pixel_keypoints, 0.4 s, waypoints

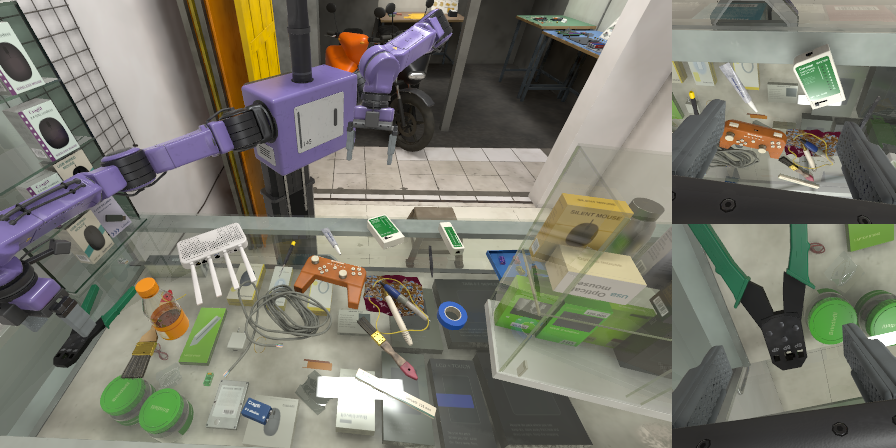R -530 195 591, 2 74 68, 99 6 -9, 94. L 87 -174 799, -6 91 41, 98 14 -17, 94. Base. Camera 1608, -1 -74 -67

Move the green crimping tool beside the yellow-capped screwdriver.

R178600492196651491250660492 L537326500554403500511396500 B500500500
